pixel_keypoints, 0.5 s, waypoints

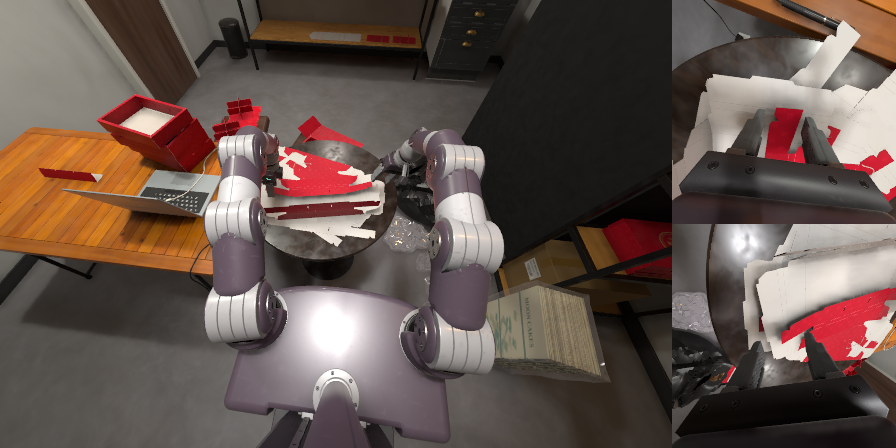R 175 -177 873, -38 33 86, -92 -6 -39, 56. L -263 -145 925, -16 54 83, -3 -84 54, 52. Camera 776, 0 -50 -86

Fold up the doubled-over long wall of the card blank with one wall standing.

R563405500 L433407465438425482435456461
